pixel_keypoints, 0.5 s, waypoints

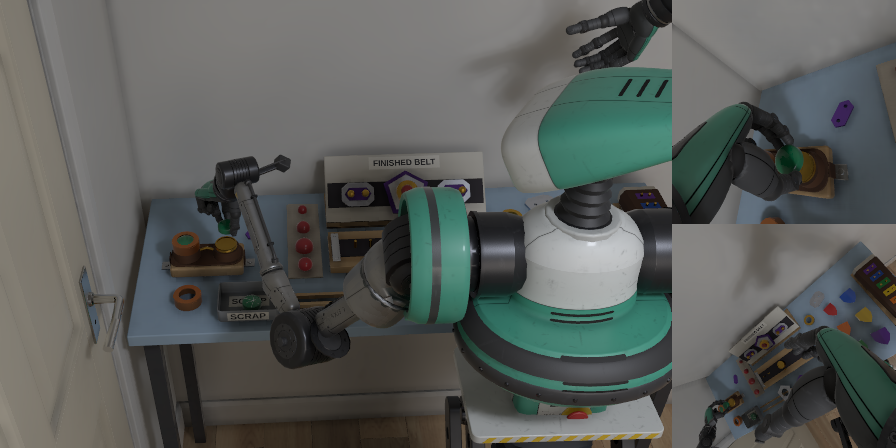R 417 -312 1447, -91 27 30, 36 21 91, 96, tips 15 -12 123, 21 106 124, 4 106 125, -13 107 122, -28 104 102. L -220 -3 1700, -1 78 63, 51 55 -66, 33, tips 15 -21 125, 24 -68 126, 7 -69 125, -10 -40 64, -21 -40 58. Base. Camera 1171, 0 -78 -63

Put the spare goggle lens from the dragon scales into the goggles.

R808194500 L384426498393505501385490495t500497499i500501500m500502500r500499499l501500498 B500500500
